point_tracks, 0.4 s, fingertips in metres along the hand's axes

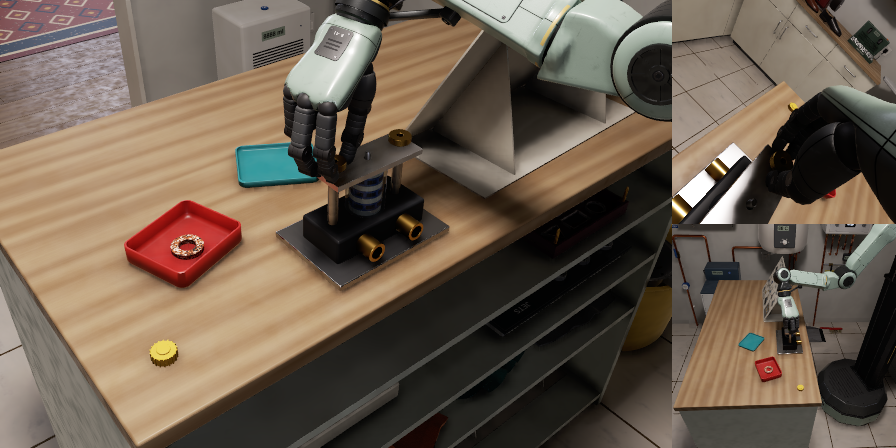R 0 -80 876, -2 78 62, -61 48 -63, 25, tips 20 35 149, 31 78 150, 8 79 150, -13 49 80. Camera 628, 2 -78 -62
0: (336.8, 68.2, 0.802)
1: (345.5, 150.5, 0.890)
2: (323.3, 165.9, 0.862)
3 thumb: (0.020, 0.035, 0.149)
4 index: (0.031, 0.078, 0.150)
5 middle: (0.008, 0.079, 0.150)
6 ring: (-0.013, 0.049, 0.080)

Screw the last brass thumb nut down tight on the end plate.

0: (336.5, 67.2, 0.801)
1: (342.0, 150.0, 0.889)
2: (326.7, 165.5, 0.861)
3 thumb: (0.020, 0.040, 0.148)
4 index: (0.031, 0.073, 0.150)
5 middle: (0.008, 0.078, 0.149)
